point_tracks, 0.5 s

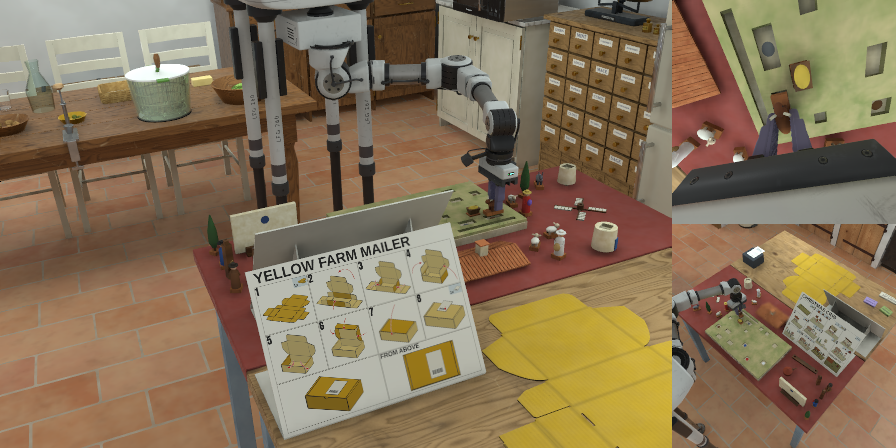R 418 -53 1761, 4 89 46, -36 -41 83, 17. Base. Camera 847, -5 -89 -46
0: (497.6, 160.2, 1.706)
1: (498.5, 205.5, 1.746)
2: (490.6, 200.0, 1.777)
base: (0.000, 0.000, 0.000)

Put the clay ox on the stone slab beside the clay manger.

0: (497.5, 161.8, 1.709)
1: (496.7, 205.7, 1.755)
2: (492.4, 202.8, 1.772)
